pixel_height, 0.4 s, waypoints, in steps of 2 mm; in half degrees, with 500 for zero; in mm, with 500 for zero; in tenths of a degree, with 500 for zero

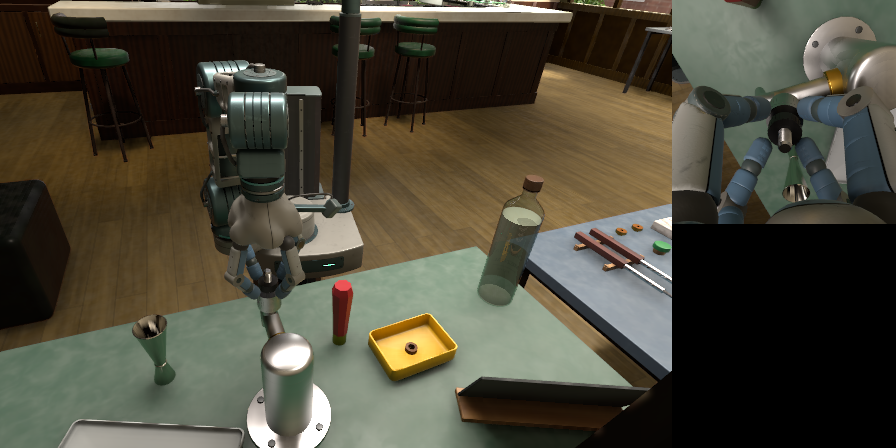R -90 431 491, 0 100 0, -66 0 -75, 41, tips 0 -30 157, 30 0 158, 0 30 158, -30 0 158. Base. Camera 1556, 2 55 84, 100 -4 0

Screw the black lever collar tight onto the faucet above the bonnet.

R267278564500395500500t500500500i500500500m500499500r500500500 B500500500
